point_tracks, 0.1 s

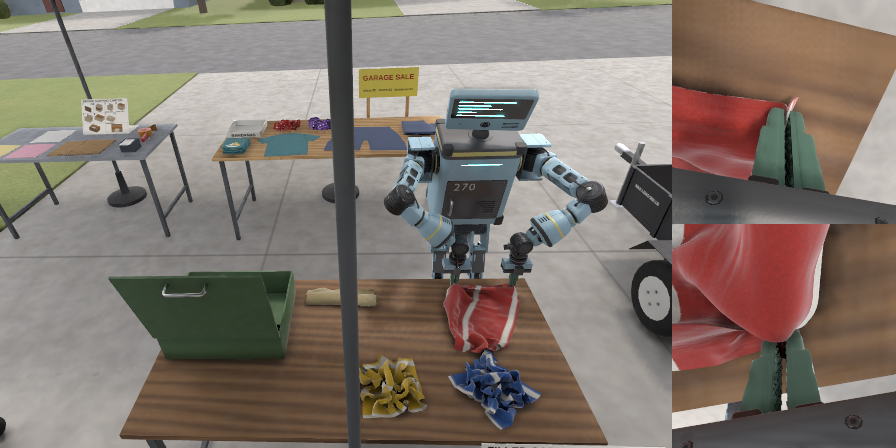R 510 256 1769, 5 83 55, -100 2 6, 6. L 758 252 1755, 6 83 55, 100 -2 -8, 2. Base. Camera 1265, -5 -83 -56
0: (455.9, 260.3, 1.703)
1: (455.8, 281.9, 1.769)
2: (449.7, 282.0, 1.770)
10: (516.4, 259.7, 1.689)
11: (514.1, 281.6, 1.754)
12: (508.7, 281.6, 1.756)
base: (0.000, 0.000, 0.000)

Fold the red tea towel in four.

0: (454.7, 260.4, 1.725)
1: (454.4, 281.6, 1.791)
2: (448.8, 281.6, 1.793)
10: (514.6, 259.8, 1.710)
11: (511.9, 281.3, 1.776)
12: (507.2, 281.4, 1.778)
